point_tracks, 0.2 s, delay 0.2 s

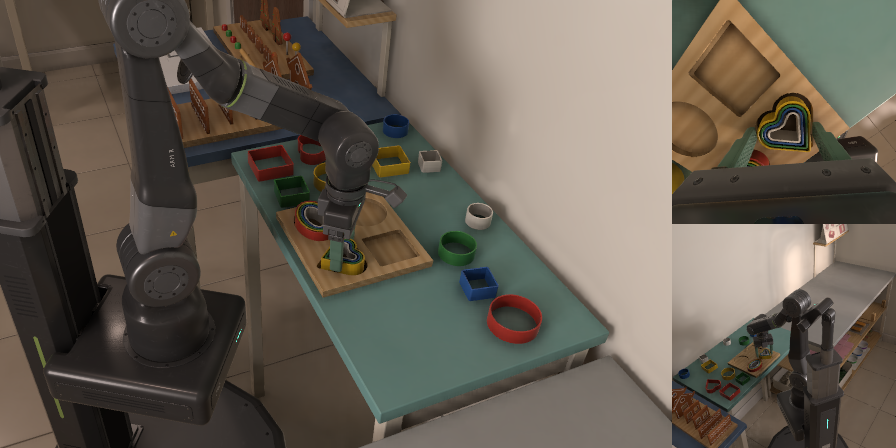R 12 44 1269, -4 77 64, -27 61 -75, 75. Base. Camera 877, 4 -77 -64
0: (345.1, 194.2, 1.193)
1: (348.3, 231.4, 1.305)
2: (334.5, 265.2, 1.233)
base: (0.000, 0.000, 0.000)

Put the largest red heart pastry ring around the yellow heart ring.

0: (340.7, 158.3, 1.204)
1: (346.1, 196.6, 1.321)
2: (328.5, 231.7, 1.241)
